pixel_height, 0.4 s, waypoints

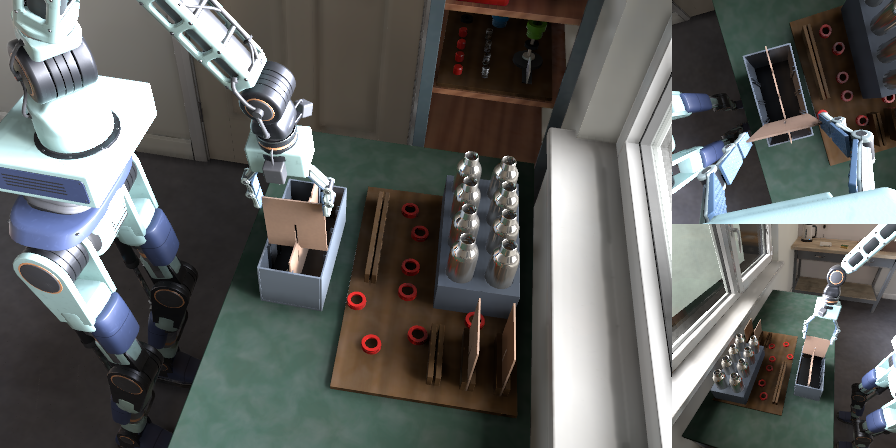R -65 871 823, 9 98 16, 98 -5 -20, 113. Base. Camera 1101, 1 75 66, 100 -1 0

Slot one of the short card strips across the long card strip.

R290206221500500500492 B500500500
